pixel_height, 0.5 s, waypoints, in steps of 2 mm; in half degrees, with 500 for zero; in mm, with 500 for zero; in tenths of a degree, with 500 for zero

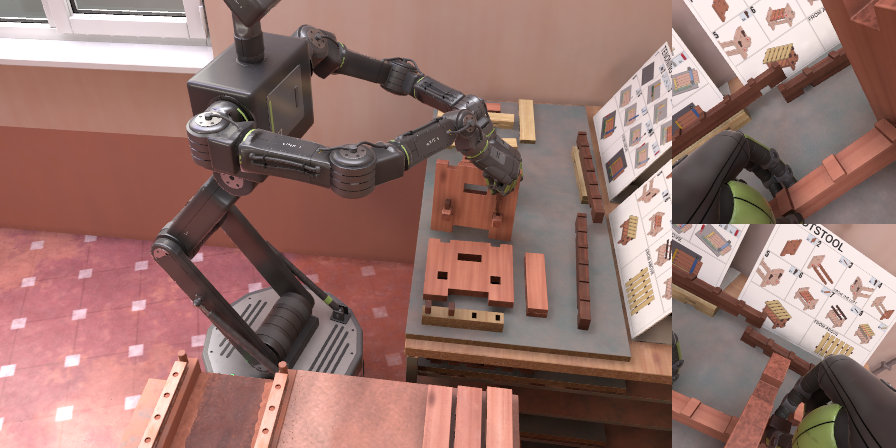R 342 1024 1295, 4 99 11, 96 -1 -27, 2, tips 16 36 124, 16 59 125, 6 45 64, -10 42 57, -22 41 52. L 383 1122 1435, -4 99 -15, -97 0 25, 17, tips 15 -30 124, 24 -61 126, 6 -62 125, -9 -40 60, -21 -40 54. Base. Camera 1972, -3 65 76, 100 4 0

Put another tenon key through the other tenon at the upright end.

R498190474500500500498t501506497i501493498m500500500r501499501l500500500 L501186426500502501486t502480494i498510497m500508497r499498497l500499497 B500500500
